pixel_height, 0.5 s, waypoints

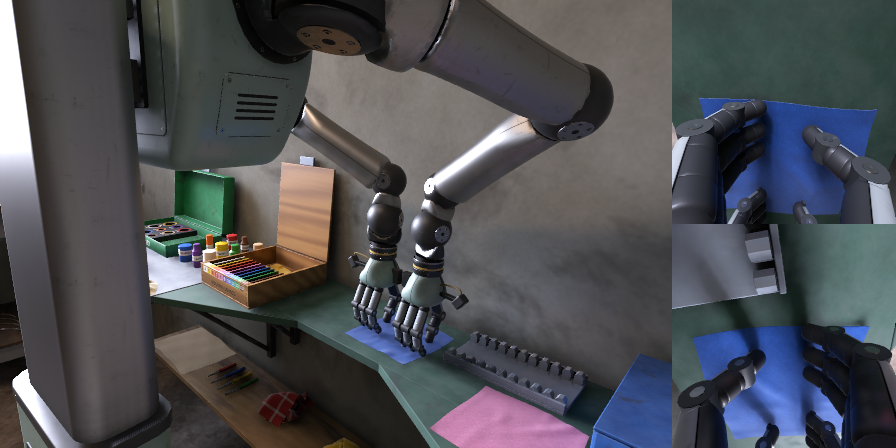R 184 436 795, -1 100 0, -76 -1 -65, 34, tips 0 -27 145, 23 25 147, 0 25 146, -23 25 147. L 106 436 884, -1 100 -1, 77 2 64, 34, tips 0 26 145, 23 -25 147, 0 -25 147, -23 -25 146. Base. Camera 454, 1 24 97, 100 -2 0

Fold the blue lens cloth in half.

R418341016500499500481t500514496i500489498m500489498r500489498 L376320015499500501476t500482495i500514498m500513498r500513498 B500500500
